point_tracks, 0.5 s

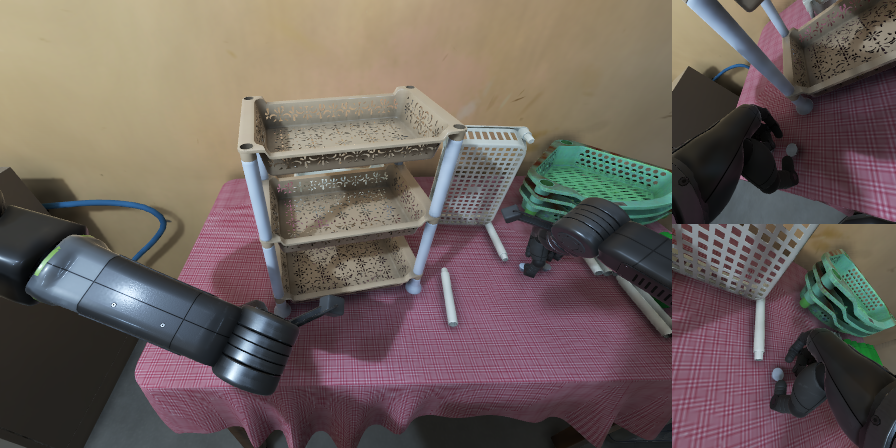R 420 88 647, 0 75 66, 49 -57 66, 17, tips 17 24 107, 17 69 108, 6 43 74, -10 40 66, -22 39 59. L -123 211 508, 0 75 66, 51 57 -64, 17, tips 17 -24 107, 17 -70 107, 6 -43 74, -9 -40 66, -22 -39 60. Base. Head 0 31. Camera 514, 0 -75 -66
0: (552.5, 221.5, 0.568)
1: (525.5, 268.5, 0.635)
2: (526.5, 257.4, 0.659)
3: (0.017, 0.024, 0.107)
4: (0.017, 0.069, 0.108)
5: (0.006, 0.043, 0.074)
6: (-0.010, 0.040, 0.066)
7: (-0.022, 0.039, 0.059)
10: (251.3, 305.7, 0.429)
11: (267.9, 354.3, 0.496)
12: (260.3, 336.3, 0.520)
13: (0.017, -0.024, 0.107)
14: (0.017, -0.070, 0.107)
15: (0.006, -0.043, 0.074)
16: (-0.009, -0.040, 0.066)
17: (-0.022, -0.039, 0.060)
base: (0.000, 0.000, 0.000)
head: (0.001, 0.549)

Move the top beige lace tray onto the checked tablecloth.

0: (566.2, 200.3, 0.535)
1: (536.1, 252.2, 0.602)
2: (536.7, 241.1, 0.626)
4: (0.017, 0.069, 0.107)
7: (-0.021, 0.039, 0.059)
10: (244.8, 284.9, 0.396)
11: (263.6, 339.9, 0.463)
12: (255.7, 321.3, 0.487)
17: (-0.021, -0.039, 0.060)
